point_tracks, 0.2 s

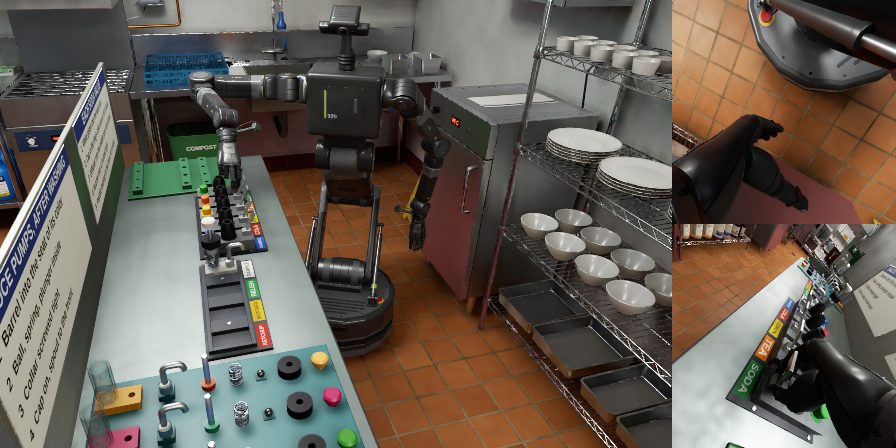R -345 -139 1717, -6 88 46, 26 46 -85, 14, tips 15 33 124, 23 62 125, 5 62 125, -10 43 56, -22 42 50. L 377 61 2462, 10 23 97, 12 -97 22, 96, tips 15 12 123, 21 -106 124, 4 -106 125, -13 -107 122, -28 -104 102. Base. Camera 1705, 2 -87 -50
0: (232.9, 148.9, 1.661)
1: (233.6, 180.4, 1.731)
2: (234.5, 184.3, 1.702)
3: (0.015, 0.033, 0.124)
4: (0.023, 0.062, 0.125)
5: (0.005, 0.062, 0.125)
6: (-0.010, 0.043, 0.056)
7: (-0.022, 0.042, 0.050)
10: (413.1, 230.2, 2.346)
11: (413.1, 224.1, 2.474)
12: (411.0, 247.1, 2.449)
13: (0.015, 0.012, 0.123)
14: (0.021, -0.106, 0.124)
15: (0.004, -0.106, 0.125)
16: (-0.013, -0.107, 0.122)
17: (-0.028, -0.104, 0.102)
base: (0.000, 0.000, 0.000)

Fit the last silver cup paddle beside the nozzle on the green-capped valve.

0: (232.9, 152.2, 1.669)
1: (233.8, 184.2, 1.733)
2: (234.4, 186.5, 1.716)
3: (0.018, 0.063, 0.111)
4: (0.021, 0.046, 0.119)
5: (0.005, 0.047, 0.118)
6: (-0.010, 0.042, 0.057)
7: (-0.021, 0.041, 0.051)
10: (413.1, 230.1, 2.346)
11: (413.0, 224.0, 2.474)
12: (410.9, 247.1, 2.449)
